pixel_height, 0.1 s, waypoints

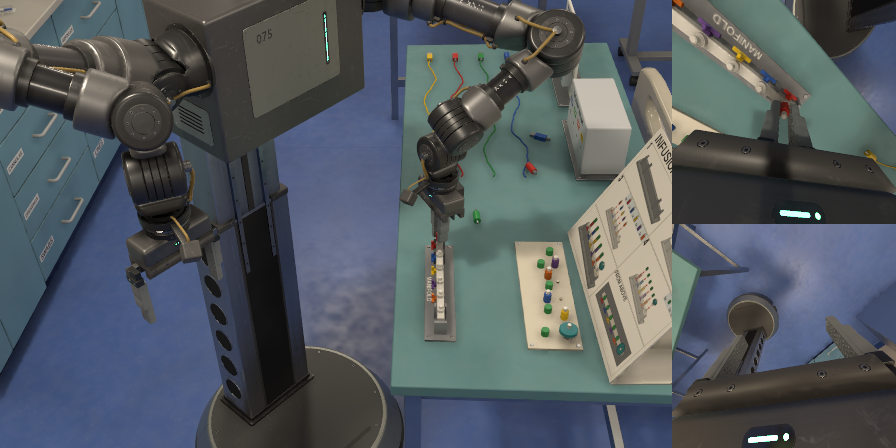R -268 796 874, 0 100 0, -71 0 -71, 110. L 152 1069 1316, 0 100 0, -39 0 92, 13. Camera 1138, -4 62 79, 100 6 0

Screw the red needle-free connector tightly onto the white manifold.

R182291341 L439232069500573500487
